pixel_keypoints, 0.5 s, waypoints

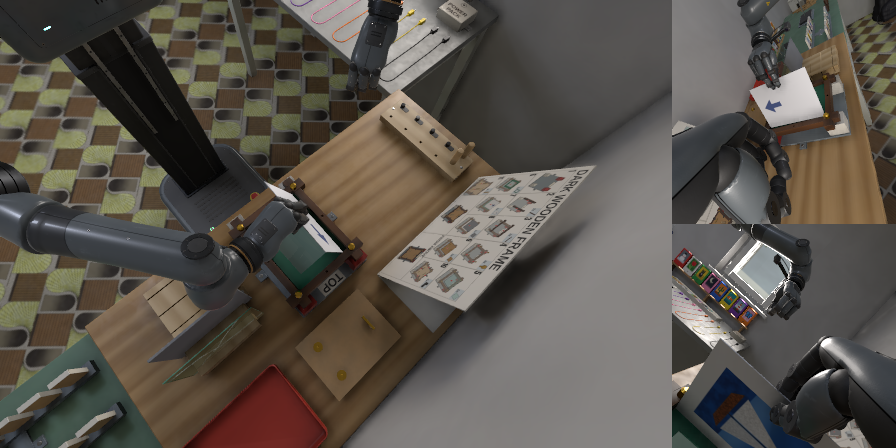R -84 -18 661, 37 -9 93, 54 -79 -29, 0, tips 17 40 123, 24 53 125, 6 50 124, -14 43 56. L 51 -306 706, -5 33 94, 28 -90 33, 0, tips 15 -42 106, 24 -51 108, 6 -44 69, -13 -41 62. Base. Camera 805, 4 -34 -94

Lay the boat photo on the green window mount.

R428494514459491510463478509t502523490i499485493m500490494r500500500 L530221500t502500500i500500499m500500500 B500500500
